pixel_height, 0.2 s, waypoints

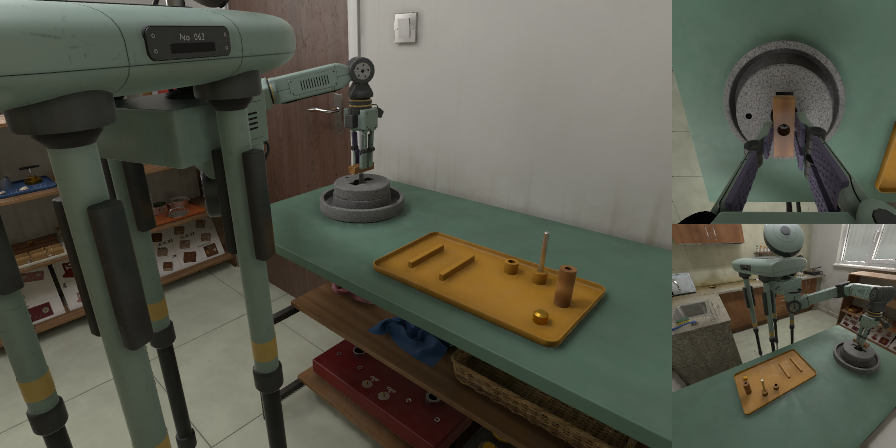R 61 329 1242, 0 100 0, 68 0 -73, 25. Base. Camera 474, -1 39 92, 100 4 0

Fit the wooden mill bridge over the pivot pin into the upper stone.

R360162140500500500489 B500500500
